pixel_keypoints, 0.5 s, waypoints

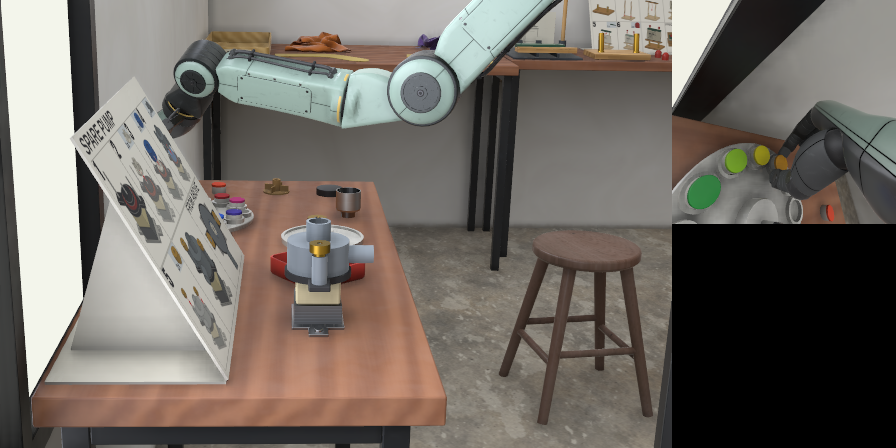R -294 -46 1679, 11 86 49, -87 -16 47, 10, tips 20 36 148, 21 75 150, 8 54 76, -13 51 68. Base. Camera 466, 2 -96 -28

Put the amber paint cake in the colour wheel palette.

R310359500332458499317454501t500498500i499502500m500500500r500499500 B500500500
